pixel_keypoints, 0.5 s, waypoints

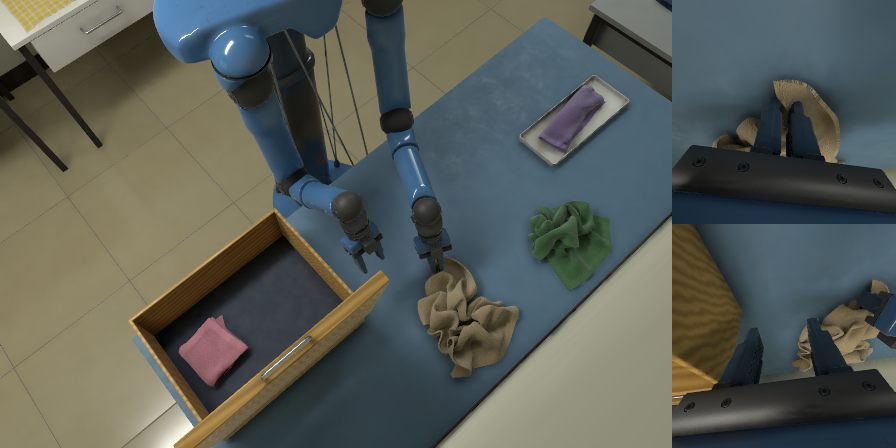R 96 101 1555, 30 65 70, 77 -60 23, 51. L 296 123 1681, 24 70 67, 95 -31 -1, 12. Base. Camera 2425, -7 -43 -90

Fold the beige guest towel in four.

R522512500 L596519501605558501598562501 B500500500
